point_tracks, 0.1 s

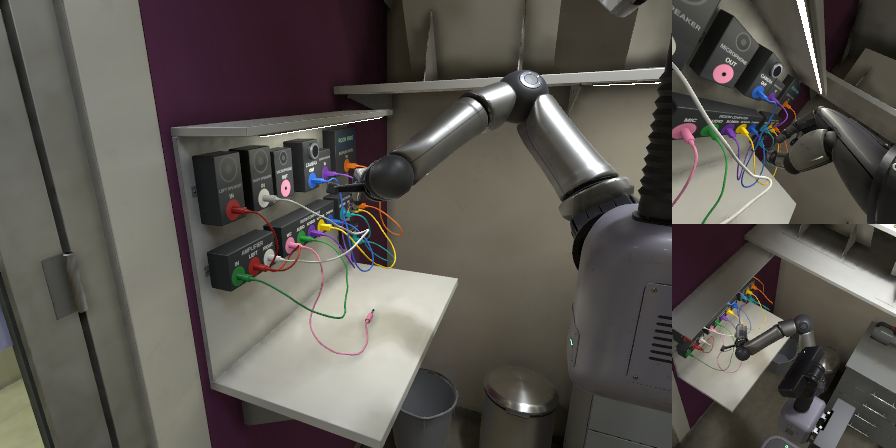R 35 -43 831, -25 62 75, 3 -77 64, 7, tips 13 25 104, 13 53 105, 5 37 63, -9 34 55. Base. Camera 534, -4 -95 -30
0: (370.0, 159.4, 0.741)
1: (351.9, 207.0, 0.822)
2: (351.9, 197.3, 0.839)
3: (0.013, 0.025, 0.104)
4: (0.013, 0.053, 0.105)
5: (0.005, 0.037, 0.063)
6: (-0.009, 0.034, 0.055)
base: (0.000, 0.000, 0.000)

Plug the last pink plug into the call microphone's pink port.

0: (378.9, 167.9, 0.729)
1: (369.3, 218.1, 0.809)
2: (366.3, 208.4, 0.826)
5: (0.005, 0.037, 0.062)
6: (-0.009, 0.034, 0.056)
